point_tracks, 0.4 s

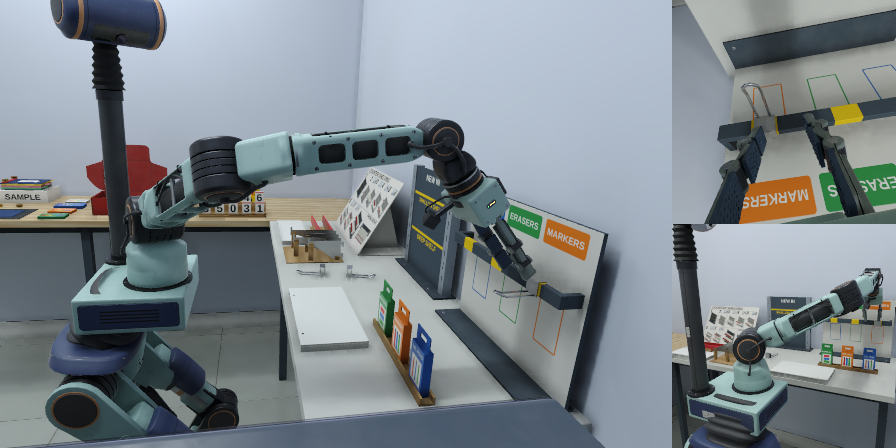R 326 71 780, 58 74 34, -27 -21 94, 52. Base. Camera 505, 5 -96 -26
0: (481.9, 212.5, 0.740)
1: (525.3, 267.6, 0.746)
2: (499.2, 255.9, 0.814)
base: (0.000, 0.000, 0.000)

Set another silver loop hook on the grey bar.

0: (454.1, 199.7, 0.822)
1: (489.4, 250.8, 0.836)
2: (458.1, 249.0, 0.892)
